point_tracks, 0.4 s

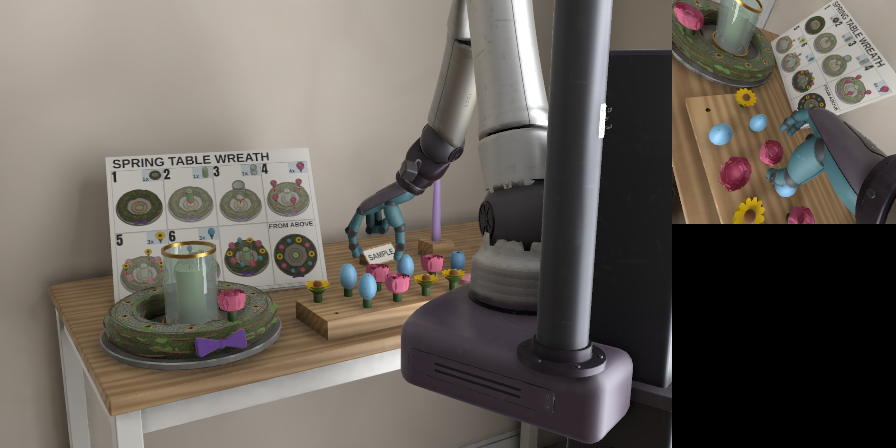R 76 51 1352, 1 97 23, -92 -9 39, 63, tips 15 8 124, 24 86 125, 6 86 125, -10 40 66, -21 39 60. Base. Camera 1273, -1 -97 -23
0: (376.8, 186.4, 1.324)
1: (397.8, 253.0, 1.336)
2: (355.5, 248.4, 1.368)
3: (0.015, 0.008, 0.124)
4: (0.024, 0.086, 0.125)
5: (0.006, 0.086, 0.125)
6: (-0.010, 0.040, 0.066)
7: (-0.021, 0.039, 0.060)
base: (0.000, 0.000, 0.000)

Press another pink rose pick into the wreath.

0: (376.1, 200.0, 1.330)
1: (394.0, 265.8, 1.343)
2: (357.9, 261.6, 1.371)
3: (0.015, 0.014, 0.124)
4: (0.024, 0.079, 0.125)
5: (0.006, 0.079, 0.125)
